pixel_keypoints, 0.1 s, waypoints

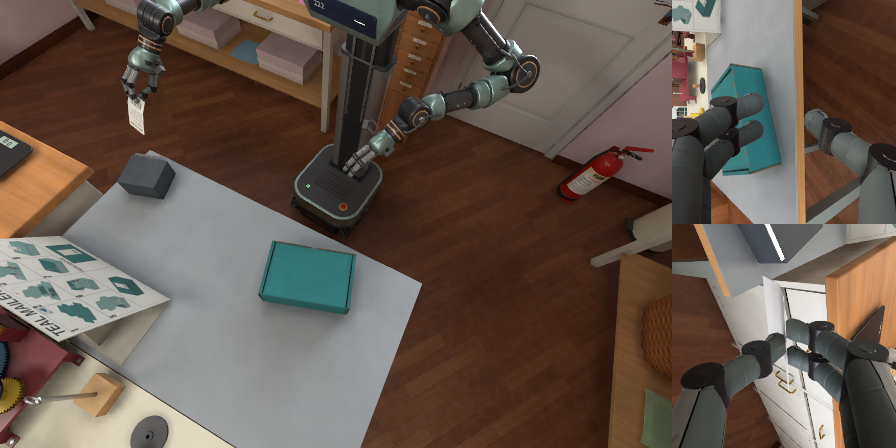R -621 -396 950, -47 80 38, -40 19 -90, 0, tips 0 -5 144, 12 7 146, -12 7 146. L 49 -162 915, -72 62 31, 29 -13 95, 30, tips 0 24 145, 12 -23 147, -12 -23 147. Base. Camera 914, 7 -44 -90

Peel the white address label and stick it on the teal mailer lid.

R312249497303305498297302499t500508496i500492496m500491496 L545377500517419495513418505t500501500i500500500m500499500 B500500500
